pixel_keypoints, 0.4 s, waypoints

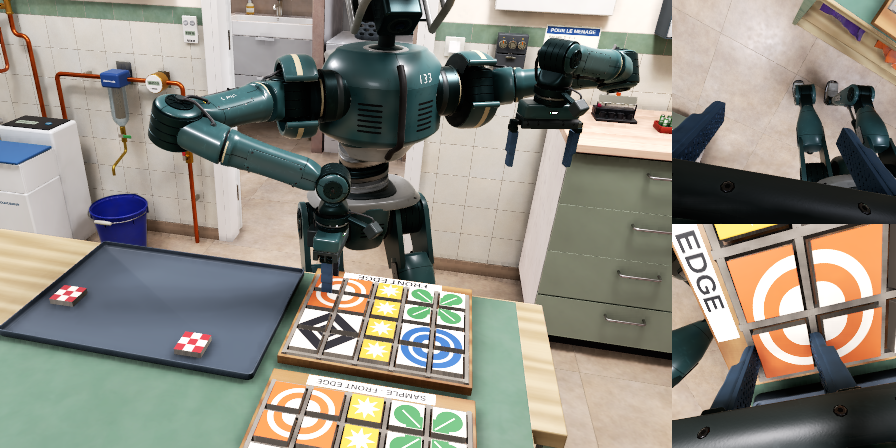R -11 111 1106, -3 89 45, -21 44 -88, 50. L 416 -132 1146, -3 89 46, -100 0 -5, 110. Base. Camera 640, 3 -89 -46

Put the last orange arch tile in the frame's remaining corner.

R495492494497560492489585496 L711318500 B500500500
